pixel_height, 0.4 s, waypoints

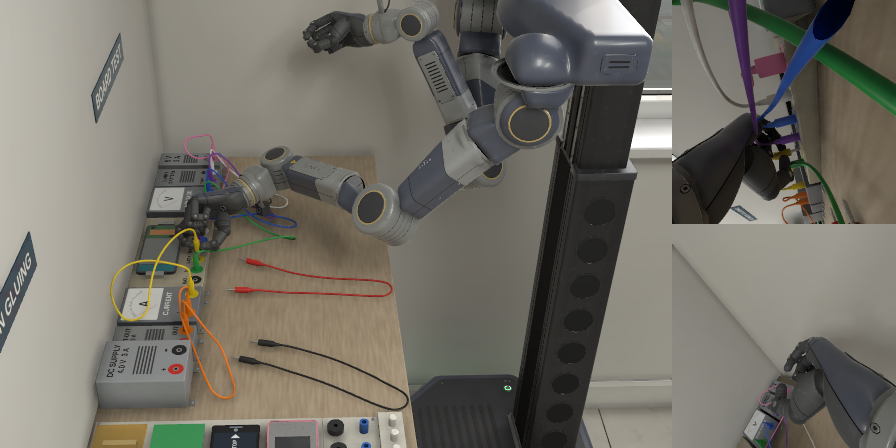R -57 668 1663, -88 42 -22, -24 0 97, 10, tips 18 29 107, 18 65 108, 7 43 74, -10 40 66, -21 39 59. L -255 948 1349, -20 42 -88, 98 13 -16, 0, tips 17 -36 106, 19 -56 108, 6 -45 63, -10 -43 56, -22 -41 51. Base. Camera 999, 0 55 84, 100 -1 0

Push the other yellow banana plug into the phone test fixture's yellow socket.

R303043331500500500500t500500500i500500500m500500500l500500499 L194252046499499499500t502486493i502513493m500500500r500501500l501501501 B500500500
